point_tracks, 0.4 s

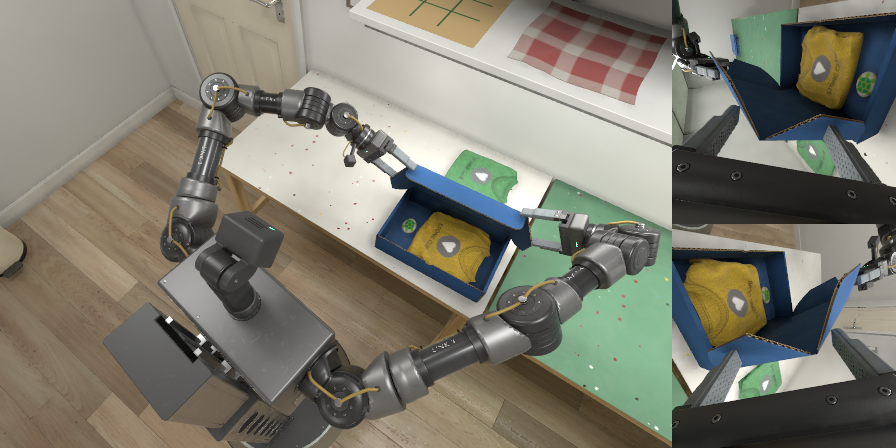R 479 10 930, -70 -17 69, -47 -62 -63, 106. L 177 -146 1018, 78 58 21, -30 6 95, 99. Base. Camera 1060, -1 -51 -86
0: (586.0, 236.2, 0.847)
1: (532.9, 242.1, 0.969)
2: (525.5, 210.4, 0.890)
10: (366.3, 140.7, 0.993)
11: (390.8, 172.8, 1.074)
12: (411.3, 164.1, 0.961)
base: (0.000, 0.000, 0.000)

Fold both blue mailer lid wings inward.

0: (583.0, 236.2, 0.849)
1: (530.3, 241.8, 0.971)
2: (522.8, 210.4, 0.892)
10: (367.3, 139.7, 0.996)
11: (390.6, 173.2, 1.077)
12: (412.4, 162.6, 0.965)
